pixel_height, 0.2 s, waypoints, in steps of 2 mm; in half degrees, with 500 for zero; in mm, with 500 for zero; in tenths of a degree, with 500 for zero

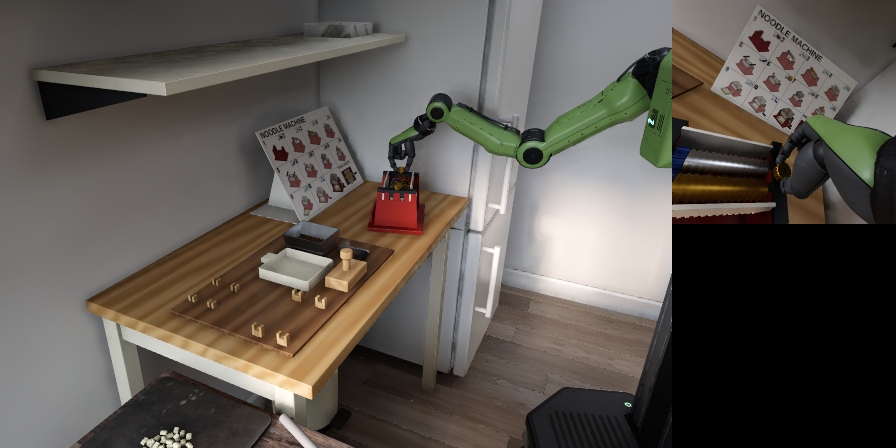R 197 506 1535, 0 100 0, -82 0 58, 5, tips 3 32 123, 22 59 125, 7 44 70, -10 41 62. Base. Camera 1467, 0 41 91, 100 0 0

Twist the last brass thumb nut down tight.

R400167481500500500495t516513497i497488495m500500500r500500500 B500500500
